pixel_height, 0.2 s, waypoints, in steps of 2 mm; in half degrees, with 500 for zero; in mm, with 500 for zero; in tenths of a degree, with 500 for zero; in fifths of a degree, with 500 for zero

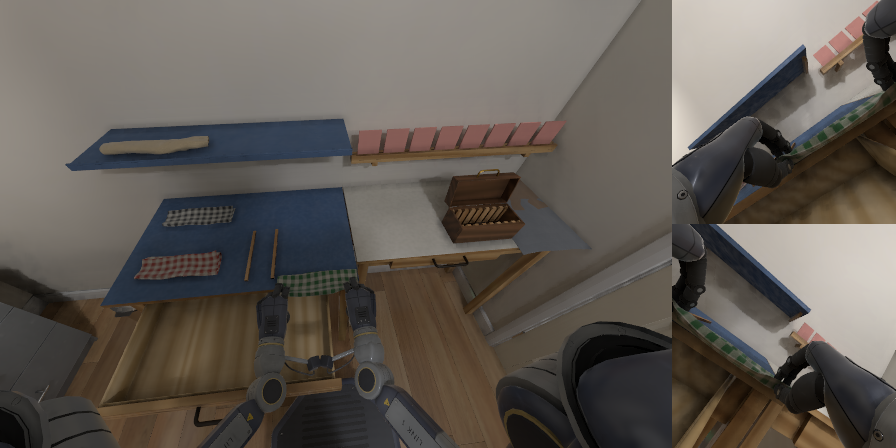R 40 624 296, -9 60 79, -9 -80 60, 0, tips 16 40 123, 23 54 126, 6 55 124, -10 43 56, -22 42 51. L -149 623 277, -7 61 79, 3 79 -61, 0, tips 16 -42 123, 24 -56 125, 6 -57 124, -10 -43 56, -22 -42 51. Base. Head -6 49. Camera 1443, 0 75 66, 100 0 0

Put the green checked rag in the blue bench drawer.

R348289415500500500500t500510496i498491496m500496498r499500501l500500500 L281296415t501490496i498508497m500505498r500500500l500500500 B500500500 E500500
